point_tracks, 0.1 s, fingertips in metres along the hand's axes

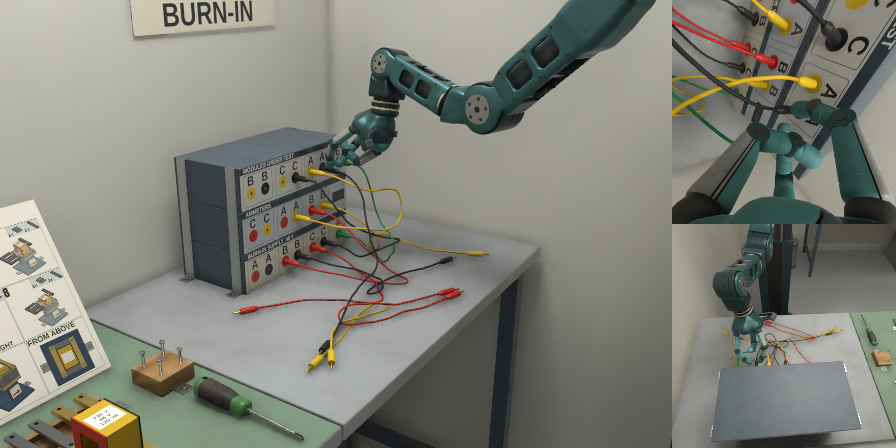R 8 -128 1467, -62 60 51, -55 -79 27, 29, tips 0 30 106, 17 10 152, -17 10 153. Base. Camera 1441, -1 -94 -34
0: (374.2, 127.1, 1.406)
1: (344.8, 172.8, 1.460)
2: (332.6, 155.6, 1.474)
3 thumb: (0.000, 0.030, 0.106)
4 index: (0.017, 0.010, 0.152)
5 middle: (-0.017, 0.010, 0.153)
base: (0.000, 0.000, 0.000)

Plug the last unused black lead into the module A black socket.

0: (373.7, 128.8, 1.407)
1: (344.7, 174.7, 1.461)
2: (332.3, 157.6, 1.474)
4 index: (0.017, 0.010, 0.153)
